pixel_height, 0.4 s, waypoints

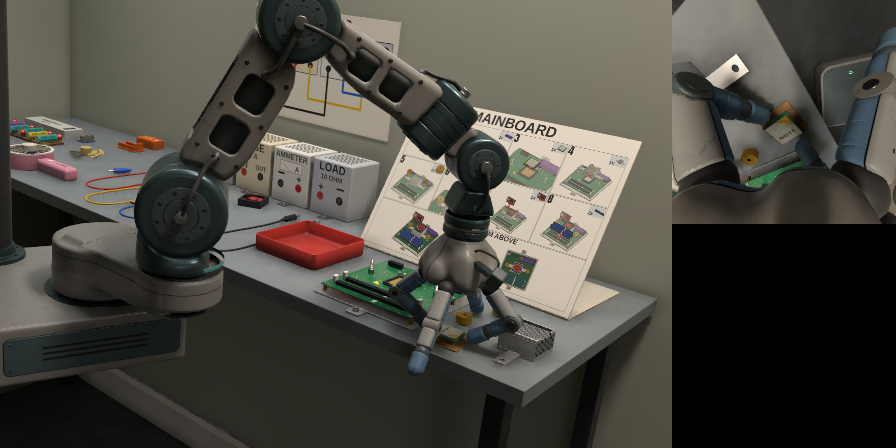R 199 471 1031, -1 100 0, -89 -1 46, 48, tips 0 -34 128, 124 0 138, 0 33 128, -124 0 138. Base. Camera 469, 3 29 96, 100 -9 0

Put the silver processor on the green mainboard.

R447343000499498499489t500507499i500500500m500494499r500500500 B500500500
